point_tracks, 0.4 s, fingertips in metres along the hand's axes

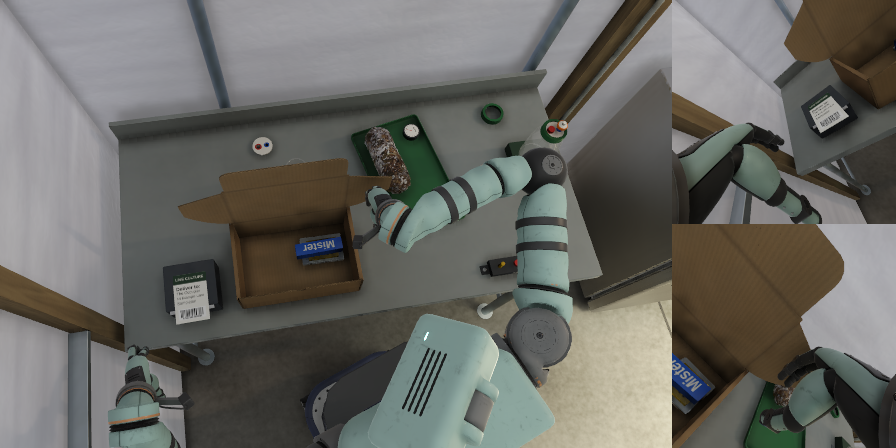R 81 -22 1132, -4 34 94, -17 -93 33, 42, tips 12 12 104, 18 66 105, 3 67 106. L -361 293 1033, -3 34 94, 47 83 -29, 81, tips 13 10 103, 18 -89 104, 3 -89 105. Base. Camera 1283, 4 -35 -94
0: (379.6, 190.5, 1.020)
1: (375.5, 226.3, 1.122)
2: (370.0, 199.9, 1.142)
3 thumb: (0.012, 0.012, 0.104)
4 index: (0.018, 0.066, 0.105)
5 middle: (0.003, 0.067, 0.106)
10: (130.9, 367.0, 0.920)
11: (160.7, 396.1, 1.019)
12: (141.6, 349.2, 1.048)
13 thumb: (0.013, 0.010, 0.103)
14 index: (0.018, -0.089, 0.104)
15 middle: (0.003, -0.089, 0.105)
base: (0.000, 0.000, 0.000)

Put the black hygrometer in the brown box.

0: (408.7, 153.0, 1.003)
1: (402.2, 192.9, 1.105)
2: (396.1, 166.6, 1.126)
4 index: (0.018, 0.067, 0.105)
5 middle: (0.003, 0.067, 0.105)
10: (131.2, 366.8, 0.920)
11: (160.8, 396.0, 1.018)
12: (141.7, 349.1, 1.047)
